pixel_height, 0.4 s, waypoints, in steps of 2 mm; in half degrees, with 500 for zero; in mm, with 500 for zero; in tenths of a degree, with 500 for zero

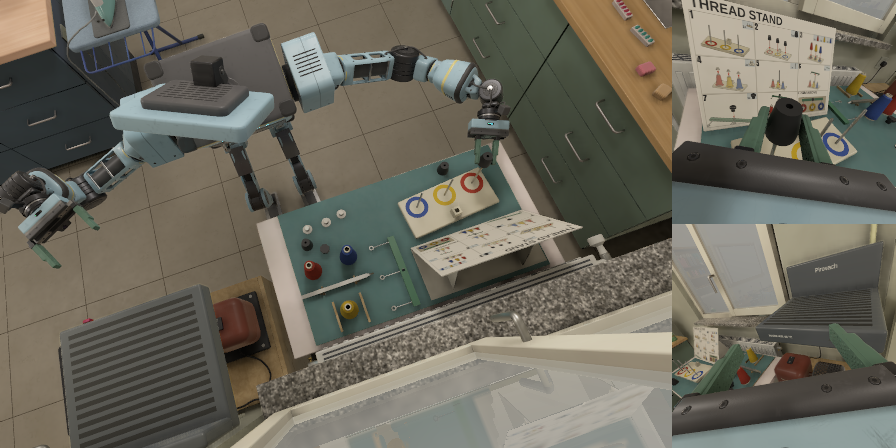R -681 819 217, 75 7 -66, -66 2 -75, 110. L 379 1088 530, -11 27 -96, -99 0 12, 38. Base. Camera 2037, -7 95 29, 100 7 0

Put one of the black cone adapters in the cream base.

R073243609 L477173435500500500463 B500500500
